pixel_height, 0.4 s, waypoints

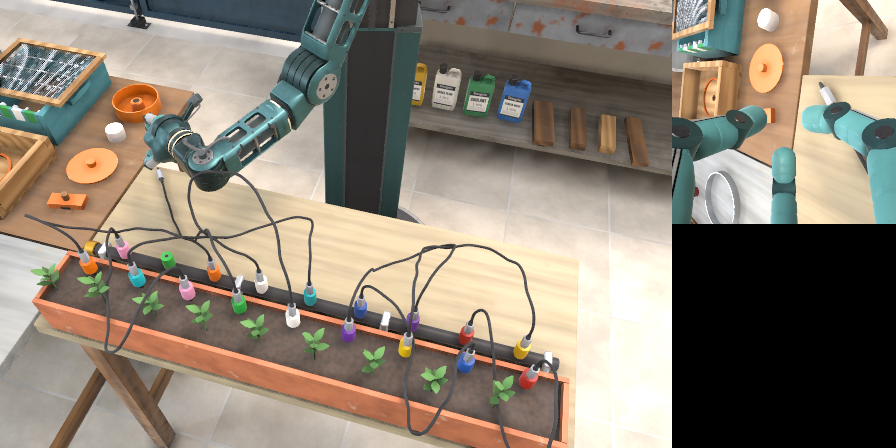R -377 827 885, -51 64 57, 43 77 -48, 29, tips 0 -23 153, 20 12 153, -20 11 152. Base. Camera 982, 0 78 63, 100 0 0

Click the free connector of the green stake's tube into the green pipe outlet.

R167173065500500500499t500500499i500500500m499500500 B500500500
